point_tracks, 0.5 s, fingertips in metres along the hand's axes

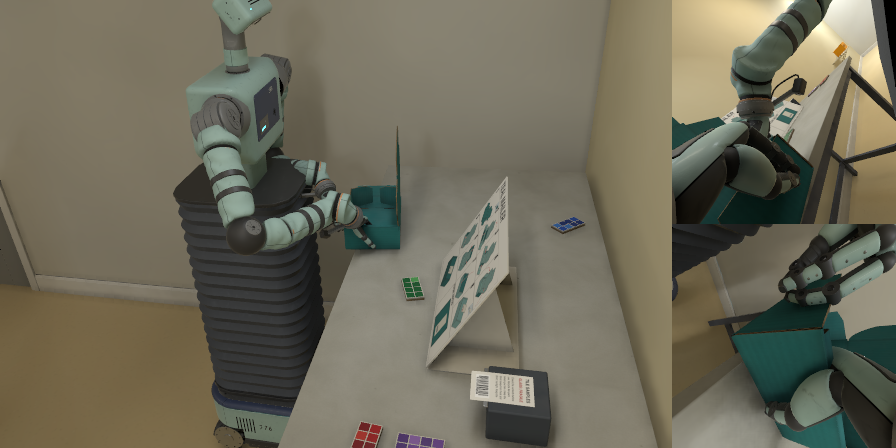R 107 56 1724, 55 79 28, 18 -45 88, 9, tips 13 29 104, 17 50 104, 3 52 104. L 9 11 1764, 28 96 3, -34 8 94, 0, tips 12 -35 104, 18 -42 105, 3 -41 105. Base. Camera 922, -7 -87 -49
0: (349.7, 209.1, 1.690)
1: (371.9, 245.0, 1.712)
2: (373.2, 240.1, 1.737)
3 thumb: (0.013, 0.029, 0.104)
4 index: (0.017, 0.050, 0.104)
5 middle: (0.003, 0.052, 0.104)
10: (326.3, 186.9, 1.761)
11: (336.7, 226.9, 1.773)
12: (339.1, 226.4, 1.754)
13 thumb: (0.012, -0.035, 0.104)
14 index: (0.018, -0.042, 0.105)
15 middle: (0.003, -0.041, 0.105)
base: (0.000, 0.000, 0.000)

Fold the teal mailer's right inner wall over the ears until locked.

0: (349.6, 214.1, 1.696)
1: (372.6, 249.1, 1.718)
2: (373.7, 244.8, 1.740)
3 thumb: (0.013, 0.032, 0.103)
4 index: (0.017, 0.049, 0.104)
10: (327.0, 187.2, 1.760)
11: (337.3, 227.1, 1.773)
12: (339.7, 226.7, 1.754)
13 thumb: (0.013, -0.038, 0.103)
14 index: (0.018, -0.039, 0.105)
15 middle: (0.004, -0.040, 0.104)
